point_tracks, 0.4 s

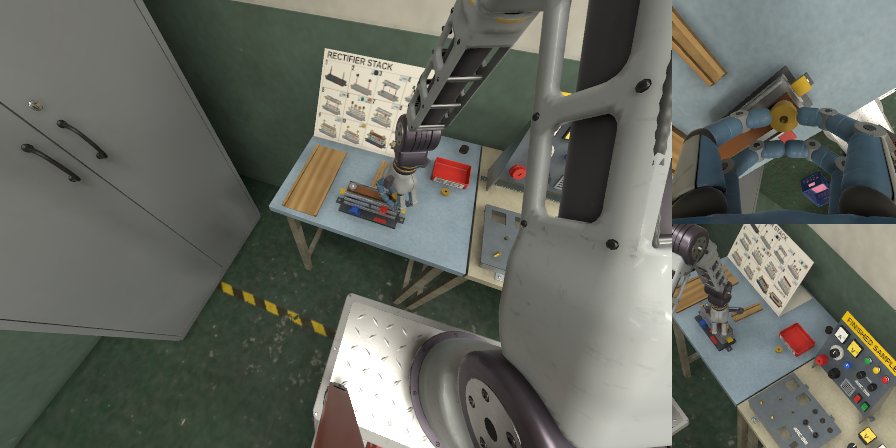R 170 -71 706, 0 48 88, 54 74 -40, 22, tips 18 -19 130, 18 20 130, -18 7 126, -18 -7 126. Camera 1502, 0 -48 -88
0: (400.6, 173.6, 0.601)
1: (386.4, 195.0, 0.715)
2: (395.2, 204.6, 0.698)
3: (0.018, -0.019, 0.130)
4: (0.018, 0.020, 0.130)
5: (-0.018, 0.007, 0.126)
6: (-0.018, -0.007, 0.126)

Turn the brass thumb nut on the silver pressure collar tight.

0: (398.9, 172.2, 0.603)
1: (387.8, 194.9, 0.715)
2: (391.1, 202.1, 0.702)
3: (0.018, -0.010, 0.126)
4: (0.018, 0.007, 0.124)
5: (-0.018, 0.007, 0.125)
6: (-0.018, -0.008, 0.126)
